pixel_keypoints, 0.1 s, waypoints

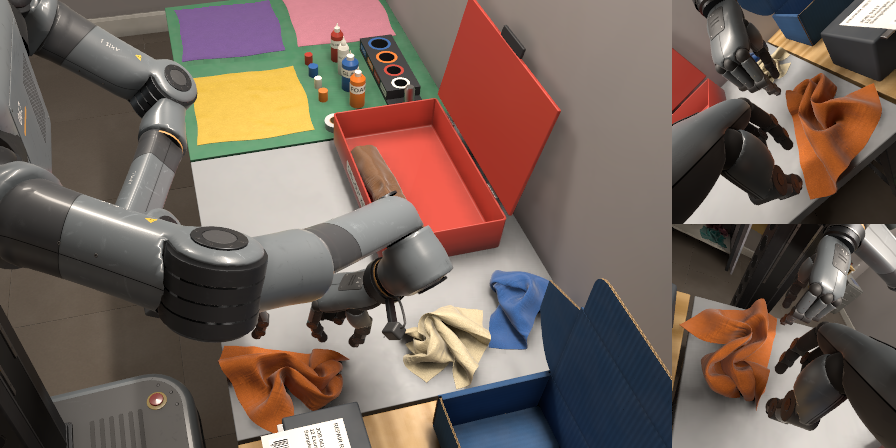R 5 169 1090, 0 69 72, -94 -26 24, 18, tips 17 23 123, 26 70 125, 6 44 75, -13 40 67. L -148 161 1110, -1 70 71, -99 7 -8, 18, tips 17 -23 124, 26 -70 125, 6 -44 75, -13 -40 67. Base. Camera 971, 1 -69 -72

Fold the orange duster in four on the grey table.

R502589500512667500491659499t500500500i501501499m500500500r500500500 L399596518392670516419665518t500500500i500501500m500500500r500500500 B500500500
